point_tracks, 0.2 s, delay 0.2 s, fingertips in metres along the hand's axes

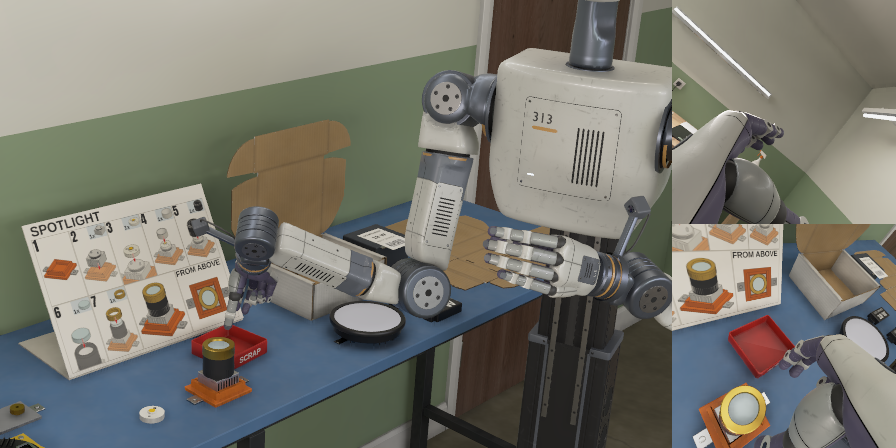R -183 163 2042, -28 92 29, 17 -25 95, 74, tips 15 3 124, 24 92 126, 6 91 125, -10 40 66, -22 39 59. L 208 20 1442, -96 -22 18, 17 6 98, 96, tips 15 12 123, 21 -106 124, 4 -106 125, -13 -107 122, -28 -104 102. Base. Camera 1043, 4 -93 -35
0: (251.1, 252.9, 2.007)
1: (227.7, 321.3, 1.998)
2: (240.9, 304.3, 2.087)
3 thumb: (0.015, 0.003, 0.124)
4 index: (0.024, 0.092, 0.126)
5 middle: (0.006, 0.091, 0.125)
6 ring: (-0.010, 0.040, 0.066)
7 little: (-0.022, 0.039, 0.059)
10: (590.0, 259.0, 1.421)
11: (497.9, 240.1, 1.499)
12: (495.5, 236.1, 1.385)
13 thumb: (0.015, 0.012, 0.123)
14 index: (0.021, -0.106, 0.124)
15 middle: (0.004, -0.106, 0.125)
16 ring: (-0.013, -0.107, 0.122)
17 little: (-0.028, -0.104, 0.102)
base: (0.000, 0.000, 0.000)

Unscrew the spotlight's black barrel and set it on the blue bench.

0: (227.7, 264.7, 2.004)
1: (210.1, 334.6, 2.004)
2: (235.1, 316.1, 2.086)
7 little: (-0.021, 0.039, 0.059)
10: (590.2, 259.5, 1.420)
11: (498.1, 240.4, 1.498)
12: (495.7, 236.6, 1.384)
